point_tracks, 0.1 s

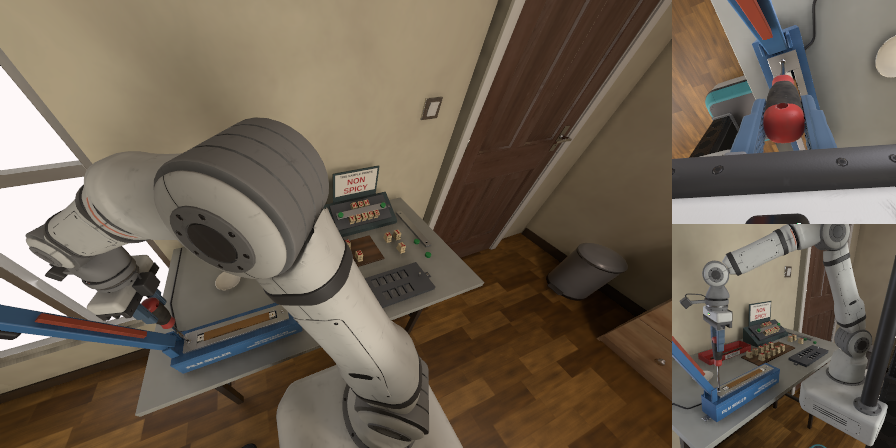R -395 187 488, -1 74 67, -12 -67 73, 31. Base. Camera 724, 0 -74 -67
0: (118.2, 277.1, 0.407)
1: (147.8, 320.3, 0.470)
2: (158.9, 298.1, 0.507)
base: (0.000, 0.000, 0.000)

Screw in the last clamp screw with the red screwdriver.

0: (119.6, 277.5, 0.409)
1: (150.1, 313.3, 0.483)
2: (158.9, 305.3, 0.497)
